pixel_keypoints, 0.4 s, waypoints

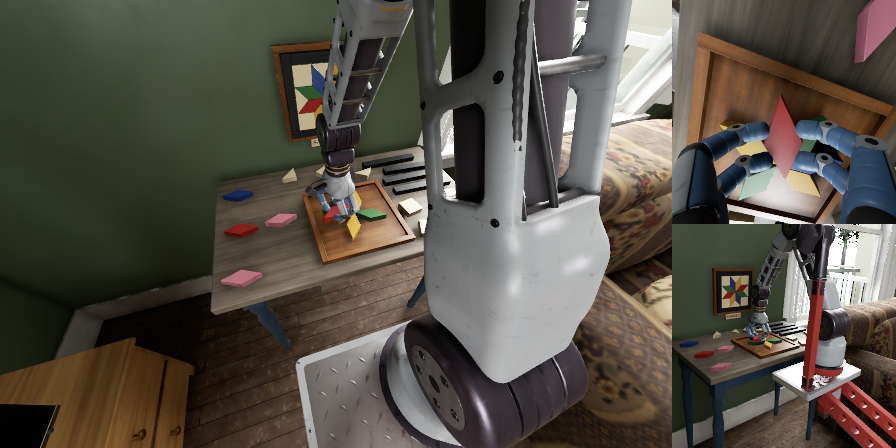R 2 -36 662, -1 64 77, -62 -61 50, 25, tips 18 -21 131, 18 20 131, -18 19 131, -18 -20 131. Camera 541, 0 -64 -76

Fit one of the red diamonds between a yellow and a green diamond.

R505437496507488502501480490t500510494i500484492m500484491r500517491
